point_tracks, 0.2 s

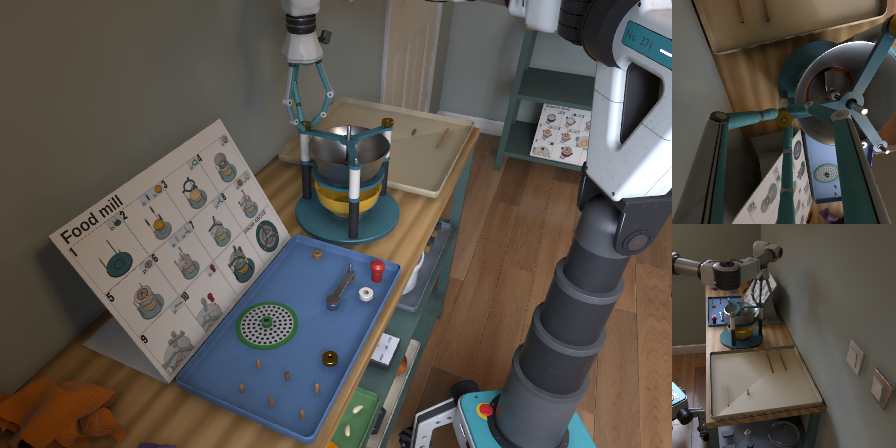R -69 -224 1118, 0 79 61, 41 55 -72, 21, tips 0 -16 198, 17 1 199, -10 14 198. Base. Camera 717, 1 -79 -61
0: (301.9, 70.0, 1.046)
1: (300.5, 119.0, 1.133)
2: (307.2, 126.5, 1.104)
3: (0.000, -0.016, 0.198)
4: (0.017, 0.001, 0.199)
5: (-0.010, 0.014, 0.198)
base: (0.000, 0.000, 0.000)

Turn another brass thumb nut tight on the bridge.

0: (301.7, 69.8, 1.045)
1: (301.5, 120.1, 1.128)
2: (306.0, 125.2, 1.107)
3: (0.000, -0.017, 0.198)
4: (0.017, 0.002, 0.199)
5: (-0.011, 0.014, 0.198)
